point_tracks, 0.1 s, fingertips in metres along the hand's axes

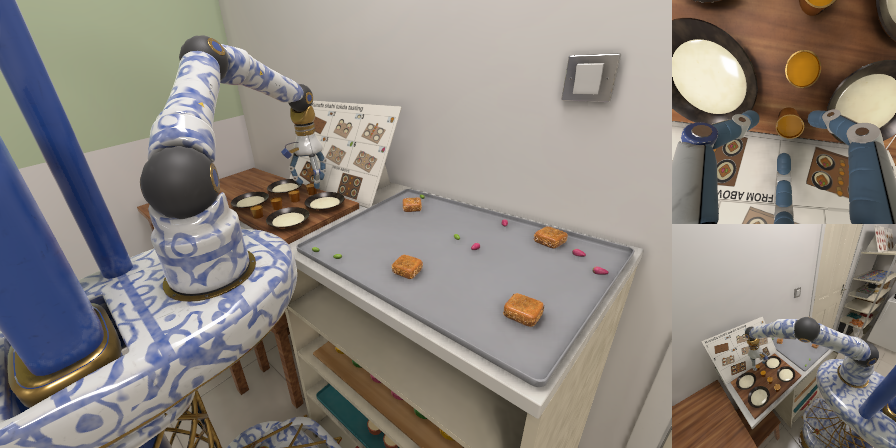R -75 -140 1148, 11 87 47, -36 -41 84, 63, tips 0 -40 147, 34 20 147, -34 20 147. Base. Camera 460, -11 -88 -46
0: (306.0, 141.9, 1.091)
1: (315.7, 183.0, 1.113)
2: (307.6, 175.1, 1.183)
3 thumb: (0.000, -0.040, 0.147)
4 index: (0.034, 0.020, 0.147)
5 middle: (-0.034, 0.020, 0.147)
base: (0.000, 0.000, 0.000)

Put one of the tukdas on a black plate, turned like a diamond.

0: (314.3, 131.9, 1.057)
1: (324.3, 174.9, 1.076)
2: (315.3, 166.5, 1.151)
3 thumb: (0.000, -0.043, 0.147)
4 index: (0.037, 0.021, 0.146)
5 middle: (-0.036, 0.021, 0.147)
